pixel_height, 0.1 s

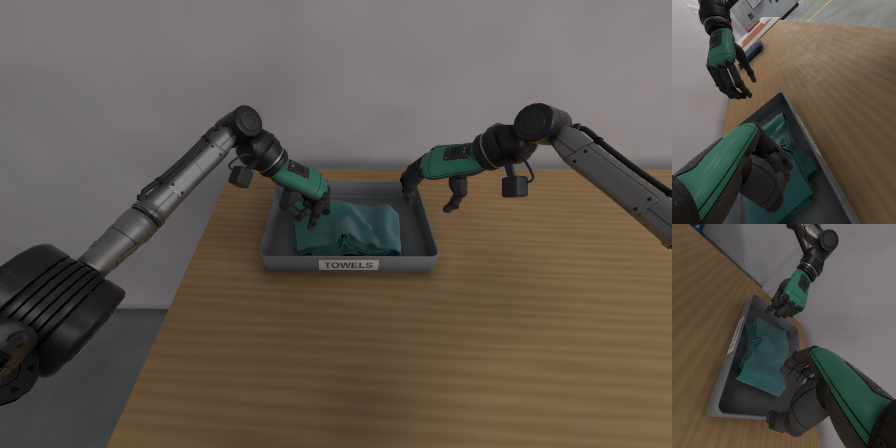R 176 374 475, 0 97 23, -93 -8 35, 56, tips 15 11 124, 21 82 125, 4 82 125, -12 83 121, -28 85 110. L -51 420 463, -1 100 0, -100 -1 -3, 0, tips 22 -45 80, 17 -48 125, 6 -43 74, -10 -40 66, -22 -39 59. Base. Head 0 36. Camera 519, 0 67 74, 100 0 0

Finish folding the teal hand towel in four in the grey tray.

R416201132502491497503t500498500i500501500m500502500r500501500l500500500 L309224097t500500500i499500500m500500500r500500500l500500501 B500500500
